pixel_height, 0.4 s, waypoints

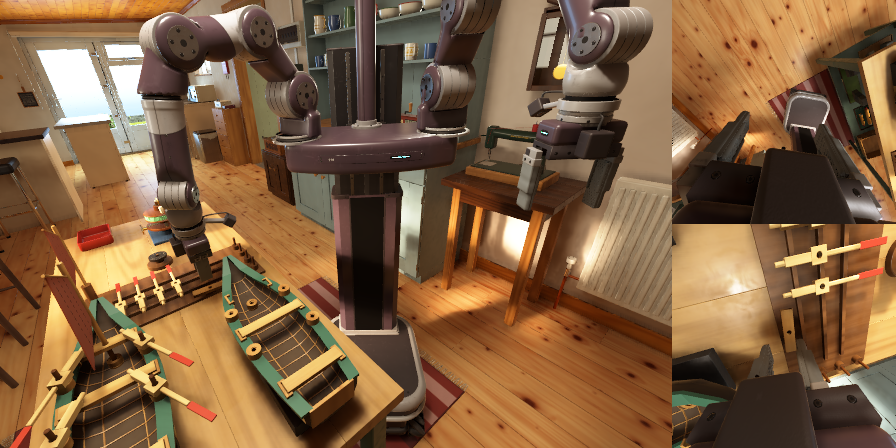R -359 429 621, -10 98 18, -58 -20 79, 35. L 349 209 453, 0 100 0, -100 0 4, 94. Base. Camera 519, -3 46 89, 100 6 0

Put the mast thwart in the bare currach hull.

R206274063499506502500 L558198310
